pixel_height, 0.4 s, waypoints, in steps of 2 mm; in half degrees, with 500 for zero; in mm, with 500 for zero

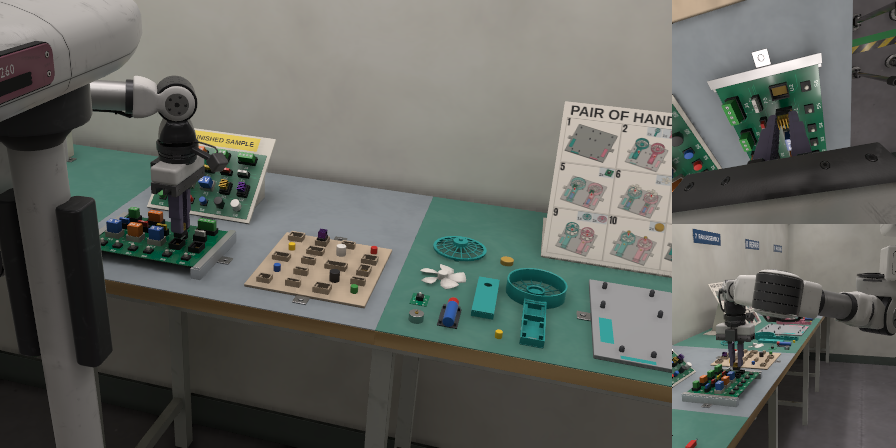R -248 558 1201, -1 100 0, -27 0 -96, 15. Camera 1427, 2 41 91, 100 -5 0

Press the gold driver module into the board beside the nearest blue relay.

R176225431500501500485
